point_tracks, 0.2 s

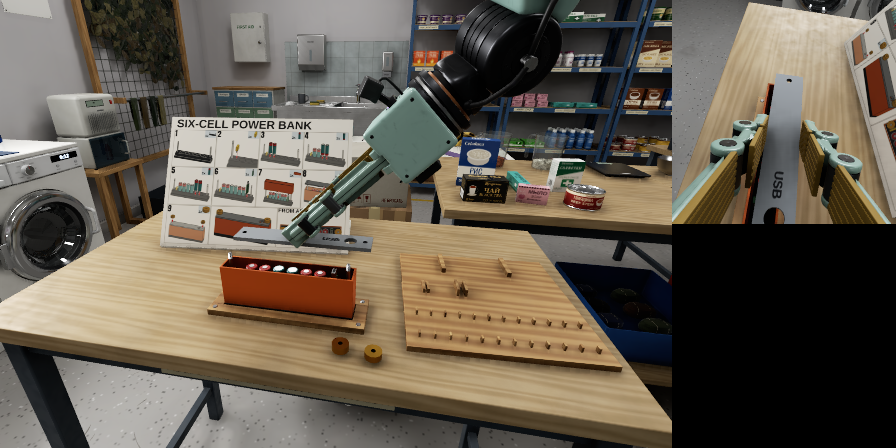R -47 0 532, -70 59 40, 19 -39 90, 37. Base. Camera 363, 1 -92 -40
0: (361.9, 171.5, 0.483)
1: (298.6, 230.6, 0.506)
2: (308.7, 215.6, 0.557)
base: (0.000, 0.000, 0.000)

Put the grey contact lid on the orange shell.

0: (346.4, 186.3, 0.483)
1: (284.3, 242.7, 0.510)
2: (293.9, 229.2, 0.553)
